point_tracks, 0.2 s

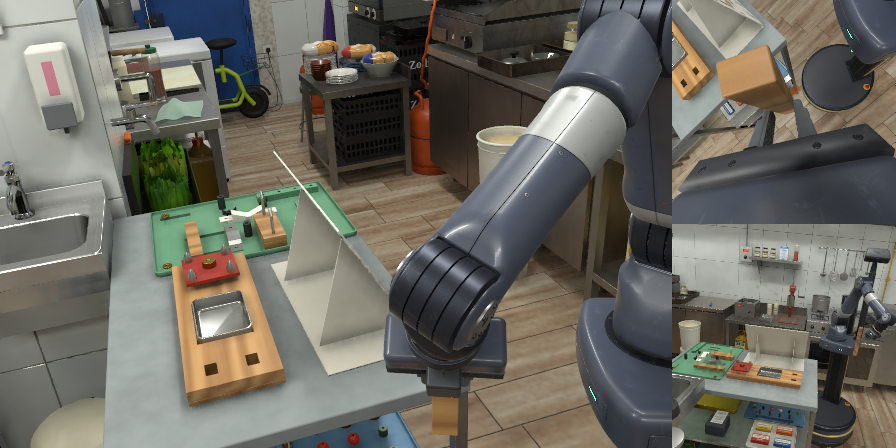R 119 162 691, 15 48 86, 98 2 -18, 29. Base. Camera 1556, -8 -90 -43
0: (443.5, 336.7, 0.588)
1: (421.5, 371.1, 0.696)
2: (467.2, 373.9, 0.687)
base: (0.000, 0.000, 0.000)

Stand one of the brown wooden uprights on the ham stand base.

0: (443.3, 336.5, 0.588)
1: (434.8, 371.7, 0.693)
2: (453.4, 372.8, 0.690)
base: (0.005, 0.039, -0.119)
